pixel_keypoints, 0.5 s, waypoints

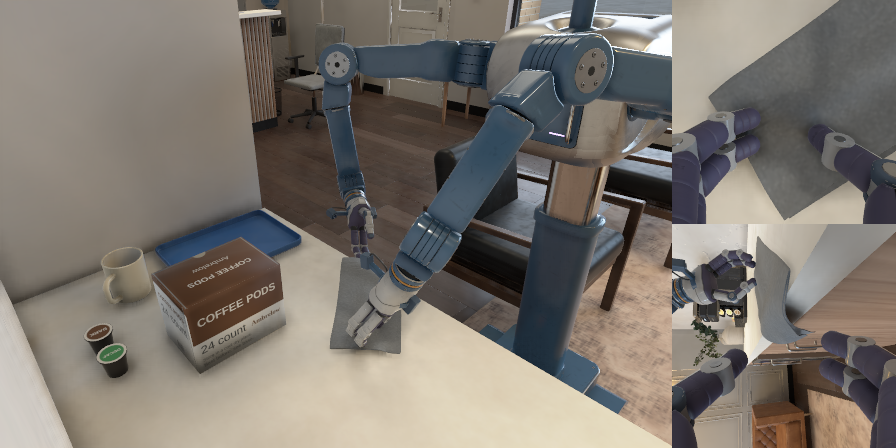R 74 50 1105, 14 68 -72, -14 73 66, 56, tips 0 -37 145, 12 36 147, -12 35 146. L 61 189 834, -34 69 63, 69 -27 67, 36, tips 0 27 146, 12 -26 147, -12 -26 147. Camera 595, -3 -87 -49

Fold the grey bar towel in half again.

R526487504532518499531554503t500500500i500500500m500500500 L560596498543644501521667496t500503501i500500500m500500500
